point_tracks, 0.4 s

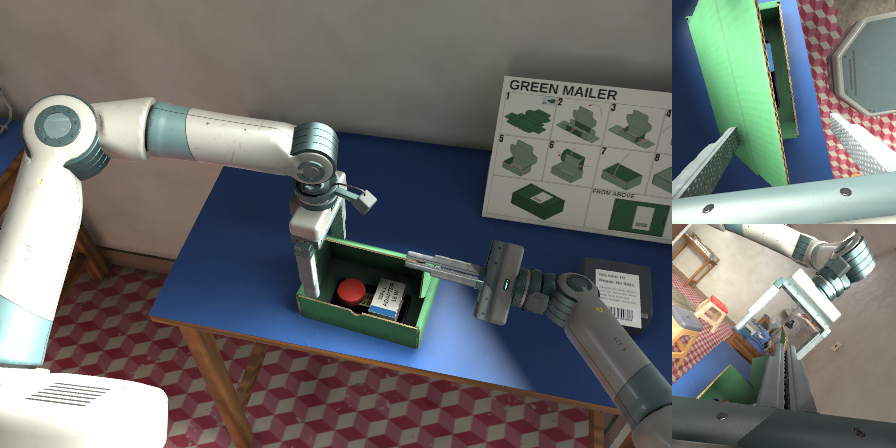R 127 60 1057, -96 -24 13, 24 -97 -2, 2. L -18 63 1121, 6 64 77, -35 73 -58, 120. Base. Camera 1080, -6 -64 -76
0: (484.2, 277.6, 1.041)
1: (410.3, 265.7, 1.057)
2: (413.6, 252.6, 1.057)
10: (319.2, 214.7, 1.029)
11: (309.7, 291.2, 1.080)
12: (338.6, 229.7, 1.162)
base: (0.000, 0.000, 0.000)

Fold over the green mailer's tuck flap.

0: (482.4, 283.9, 1.044)
1: (408.5, 274.7, 1.065)
2: (410.4, 264.0, 1.057)
10: (319.2, 214.7, 1.029)
11: (309.6, 291.1, 1.080)
12: (338.5, 229.8, 1.162)
